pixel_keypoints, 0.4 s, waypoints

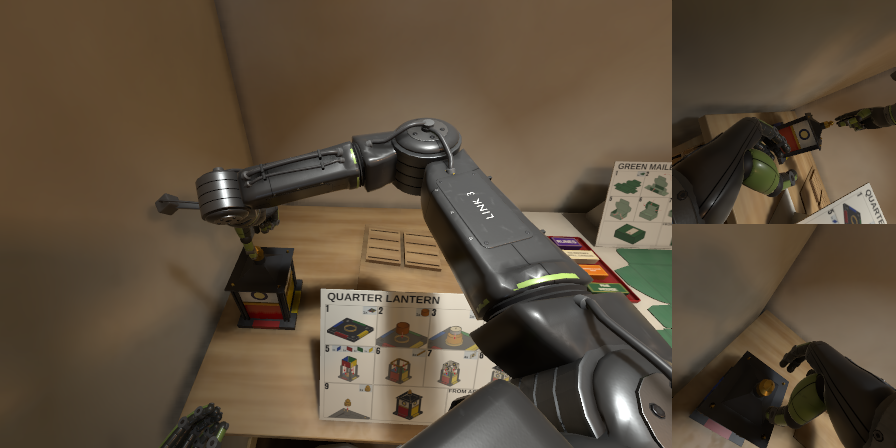R -179 37 571, -1 74 67, -1 -67 74, 61, tips 15 9 125, 24 85 125, 6 85 125, -10 40 66, -21 39 60. L -203 329 420, 62 -58 53, 75 21 -63, 26, tips 15 -27 124, 21 -67 125, 4 -67 126, -12 -68 122, -27 -70 109. Base. Camera 676, 0 -75 -66

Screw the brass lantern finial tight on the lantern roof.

R446448466452537465453496476t500500500i500500500m500500500r500501499l499500499 L304890500384806504373780496t500500500i500500500m500500500r500501500l500500500 B500500500
